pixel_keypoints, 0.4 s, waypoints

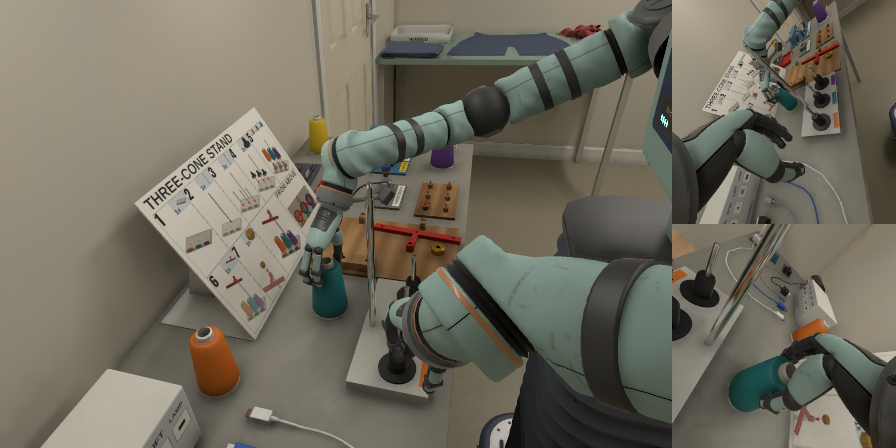R -17 83 774, 6 83 55, -59 48 -65, 48, tips 13 7 105, 20 67 106, 5 68 105. L 84 149 463, 7 83 55, 40 48 -78, 32, tips 13 -17 105, 20 -62 106, 5 -62 105. Base. Camera 587, -7 -83 -55

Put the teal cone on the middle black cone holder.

R485475493499551486481574501t501518498i499493498m500490498 Lt500500500i500500500m500499500 B500500500
